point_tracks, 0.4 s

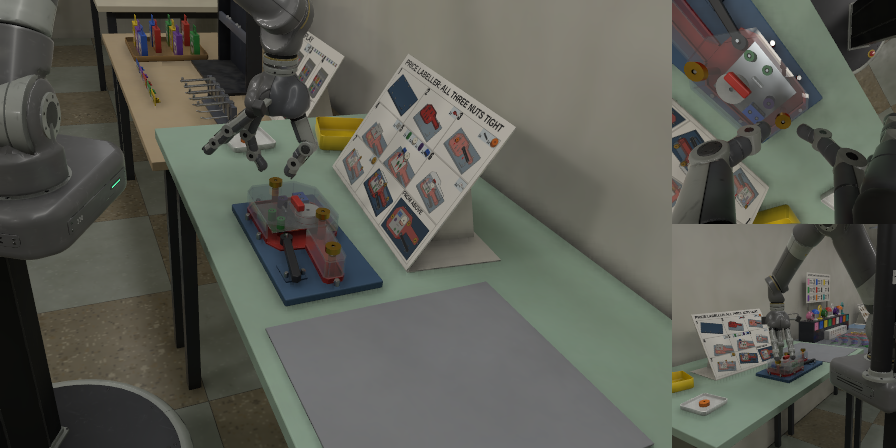R -113 -114 1117, -9 86 51, -94 -25 24, 35, tips 0 -30 175, 30 125 157, 0 28 178, -30 125 157. Base. Camera 1450, 9 -86 -51
0: (277.7, 100.7, 1.056)
1: (288.3, 165.3, 1.110)
2: (261.7, 158.9, 1.123)
3: (0.000, -0.030, 0.175)
4: (0.030, 0.125, 0.157)
5: (0.000, 0.028, 0.178)
6: (-0.030, 0.125, 0.157)
base: (0.000, 0.000, 0.000)

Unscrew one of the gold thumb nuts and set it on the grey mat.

0: (277.9, 114.9, 1.069)
1: (288.6, 178.1, 1.123)
2: (261.9, 171.6, 1.137)
3: (0.000, -0.031, 0.176)
